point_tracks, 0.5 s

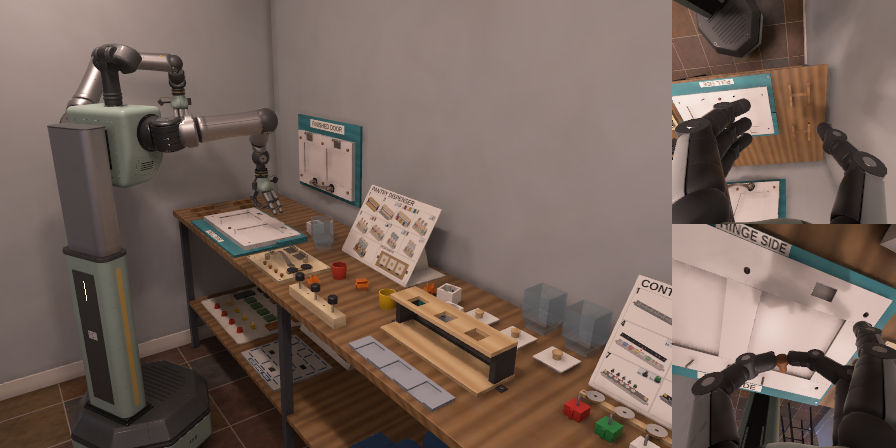R -325 -68 2308, 0 95 32, 83 18 -52, 9, tips 0 -17 129, 23 83 143, 0 10 131, -23 89 140. L -723 -454 2422, 0 95 31, -39 -29 88, 76, tips 0 48 145, 23 -46 147, 0 -46 146, -23 -46 147. Base. Camera 1619, 0 -95 -32
0: (261.0, 181.6, 2.270)
1: (259.8, 207.2, 2.316)
2: (264.7, 208.3, 2.301)
3: (0.000, -0.017, 0.129)
4: (0.023, 0.083, 0.143)
5: (0.000, 0.010, 0.131)
6: (-0.023, 0.089, 0.140)
10: (178.1, 99.8, 2.385)
11: (179.3, 124.9, 2.464)
12: (181.9, 127.3, 2.380)
13: (0.000, 0.048, 0.145)
14: (0.023, -0.046, 0.147)
15: (0.000, -0.046, 0.146)
16: (-0.023, -0.046, 0.147)
base: (0.000, 0.000, 0.000)

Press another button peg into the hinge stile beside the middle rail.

0: (261.3, 181.8, 2.270)
1: (260.9, 207.6, 2.314)
2: (264.3, 208.3, 2.304)
3: (0.000, -0.013, 0.127)
4: (0.023, 0.082, 0.143)
5: (0.000, 0.006, 0.128)
6: (-0.023, 0.091, 0.138)
10: (178.6, 100.1, 2.386)
11: (179.7, 125.1, 2.465)
12: (182.3, 127.6, 2.381)
13: (0.000, 0.048, 0.144)
base: (-0.137, -0.033, -0.108)
